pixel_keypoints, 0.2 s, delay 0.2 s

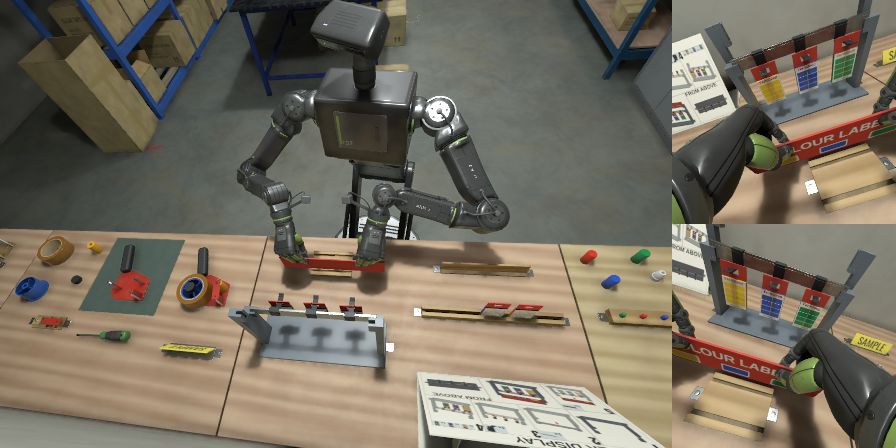R -96 110 1021, 47 61 64, -21 78 -58, 0, tips 15 42 123, 16 53 126, 7 45 63, -10 42 57, -22 41 51. L 65 114 991, -26 59 77, 4 -79 61, 0, tips 15 -41 123, 16 -53 125, 6 -44 63, -10 -41 57, -22 -41 51. Base. Camera 1011, -13 -55 -83

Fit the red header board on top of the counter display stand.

R434515405459547413458556412t507539475i511454467m500500500r499501499l501499500 L530518403515549413515558411t506460475i510542470m500499499r500498499l500499499 B500500500
